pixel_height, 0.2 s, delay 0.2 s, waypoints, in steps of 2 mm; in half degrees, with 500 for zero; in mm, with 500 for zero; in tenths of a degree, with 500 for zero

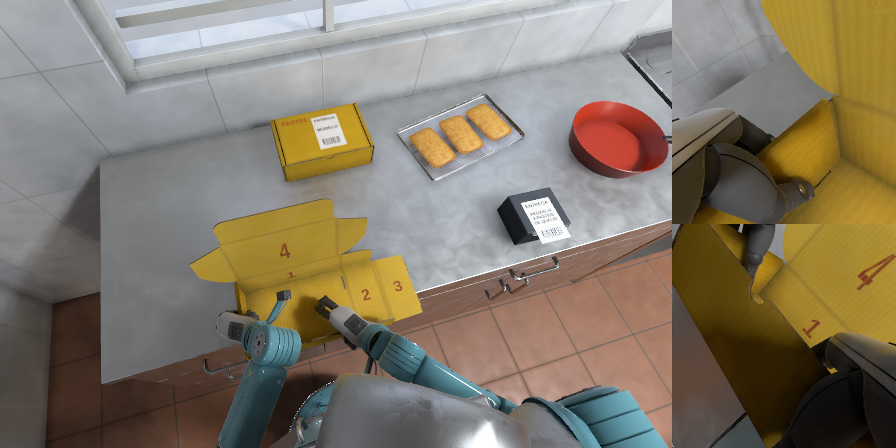R 13 873 170, -18 98 12, -66 -21 72, 96, tips 15 -13 123, 21 106 124, 4 104 124. L -198 856 185, 1 94 35, 100 1 -5, 1, tips 26 -39 123, 23 -58 125, 4 -53 123. Base. Camera 1777, 1 89 45, 100 -1 0

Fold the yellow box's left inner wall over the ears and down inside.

R336328444493499495492t500500499i500500500m501492504 L243316462500500500499t500501500i500501500m500501500 B500500500
